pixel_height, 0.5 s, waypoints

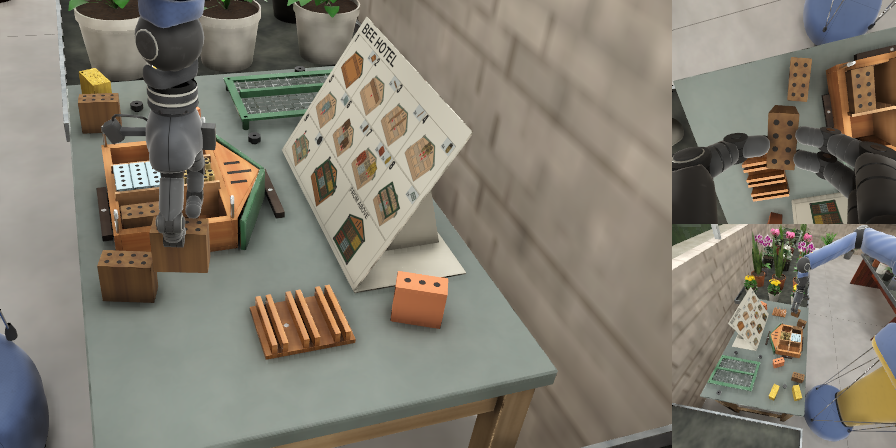R -168 608 793, -1 100 -3, -4 3 100, 28, tips 0 -28 160, 15 22 161, -15 23 160. Base. Camera 754, 4 60 80, 100 -7 0

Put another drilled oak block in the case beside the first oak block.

R151171157500475500485t500518490i500486493m500486494 B500500500
